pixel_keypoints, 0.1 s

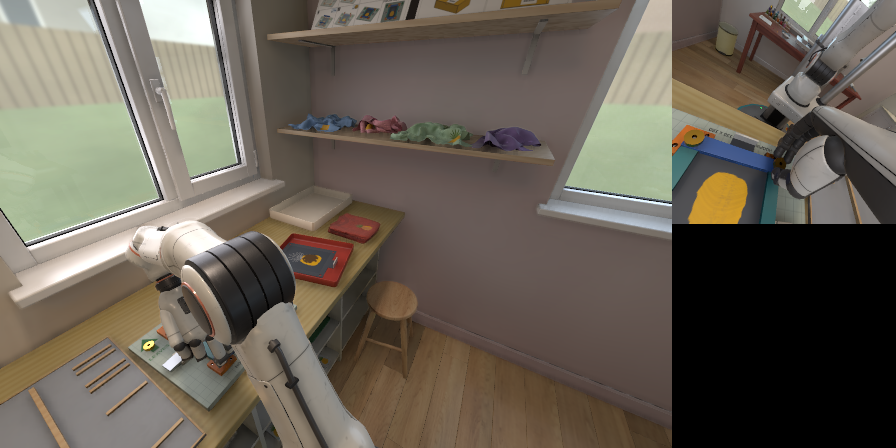R -291 311 640, 1 87 49, 74 32 -59, 16, tips 21 47 176, 33 84 177, 9 85 177, -14 61 79, -31 60 72. Base. Camera 1452, 0 -87 -49

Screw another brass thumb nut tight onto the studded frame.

R370635500380682493385689507t501512497i499495499m500494498r500500500l501499501 B500500500
